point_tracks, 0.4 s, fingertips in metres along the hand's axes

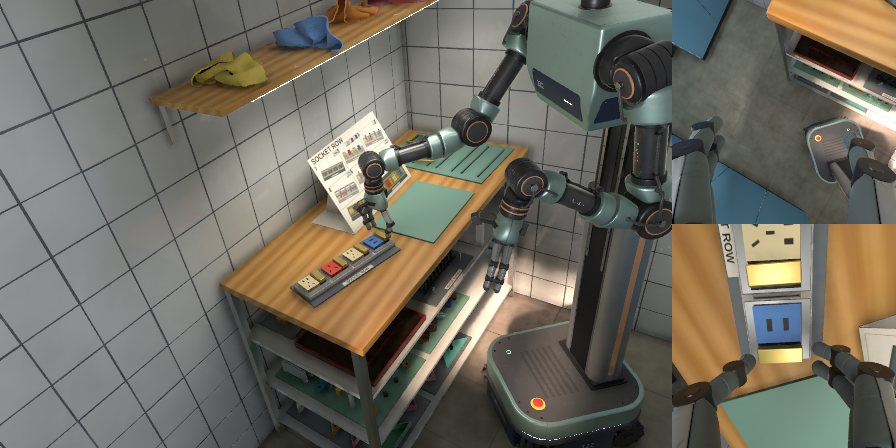R 141 16 1626, 15 81 56, -62 -36 70, 62, tips 0 -40 146, 12 39 147, -12 39 147. L 365 100 1177, -14 84 52, 23 -49 84, 126, tips 0 75 145, 12 -74 147, -12 -74 147. Base. Camera 1011, -15 -82 -56
0: (374.4, 196.8, 1.559)
1: (387.1, 232.7, 1.597)
2: (369.9, 223.4, 1.654)
3 thumb: (0.000, -0.040, 0.146)
4 index: (0.012, 0.039, 0.147)
5 middle: (-0.012, 0.039, 0.147)
10: (507.0, 222.8, 1.114)
11: (489.4, 249.2, 1.239)
12: (491.6, 284.1, 1.116)
13 thumb: (0.000, 0.075, 0.145)
14 index: (0.012, -0.074, 0.147)
15 middle: (-0.012, -0.074, 0.147)
base: (0.000, 0.000, 0.000)

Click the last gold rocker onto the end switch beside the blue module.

0: (367.6, 193.2, 1.581)
1: (380.4, 228.8, 1.619)
2: (363.6, 219.7, 1.677)
10: (507.0, 222.8, 1.115)
11: (489.4, 249.2, 1.239)
12: (491.6, 284.0, 1.116)
